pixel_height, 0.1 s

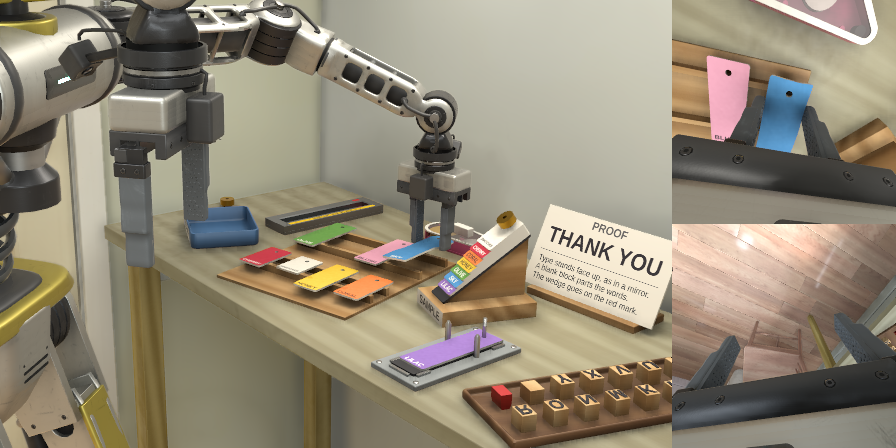R -134 279 820, 0 100 0, 23 0 97, 110. L 161 555 1593, 0 100 0, 77 0 -64, 44. Base. Camera 608, 0 32 95, 100 -1 0

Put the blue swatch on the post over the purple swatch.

R169226329 L431233063500500500499 B500500500
